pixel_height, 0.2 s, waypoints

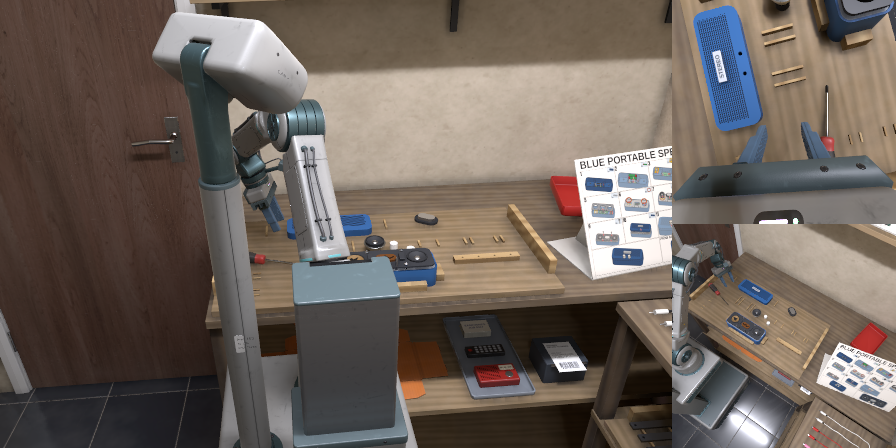R -173 718 1292, 35 94 -3, -8 0 -100, 48. Base. Camera 820, -1 49 87, 100 2 0

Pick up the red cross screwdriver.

R244231102497509477500 B500500499
